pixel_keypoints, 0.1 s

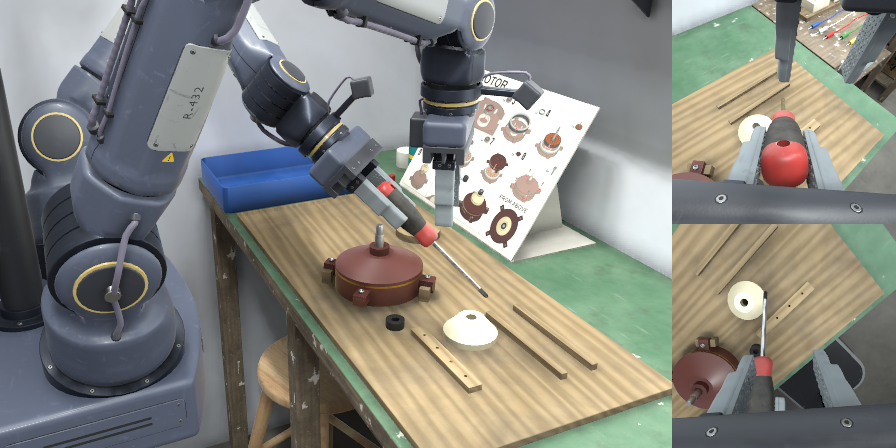R 136 -22 854, 4 91 42, -27 41 -87, 52. L 84 -16 910, 73 69 2, -35 40 -84, 32. Base. Camera 568, 0 -91 -41

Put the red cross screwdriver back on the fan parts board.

R614316522603439523592470526 L494393498561489510565481481 B500500500
